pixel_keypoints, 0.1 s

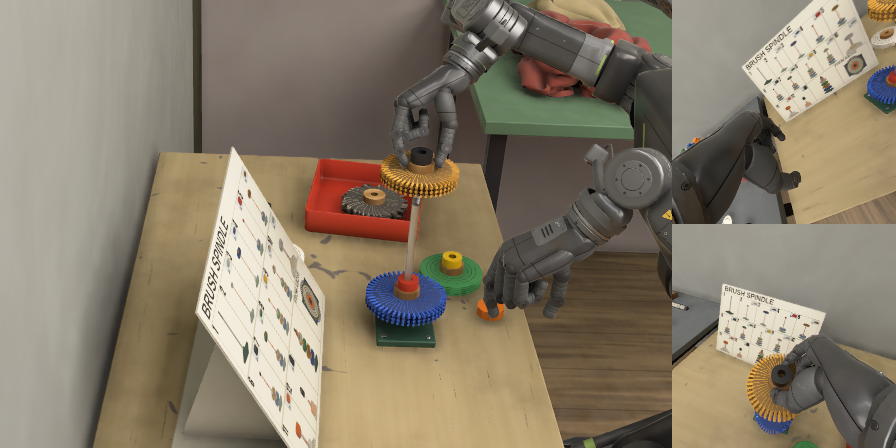R 122 -95 1600, -2 100 2, -100 -2 -7, 20, tips 15 23 124, 15 72 125, 6 45 63, -10 42 56, -22 42 51. L 228 104 1379, -6 85 52, 100 2 7, 36, tips 15 -12 124, 15 -81 125, 6 -44 74, -10 -40 66, -22 -39 59. Base. Camera 1027, 6 -86 -51

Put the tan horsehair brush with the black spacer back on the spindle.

R586280501593405501575404502t501517496i502483496m500500500r499500500l500500500 L697500500703624500663623500t500500500i500501500m500500500r500500499l500499500 B500500500
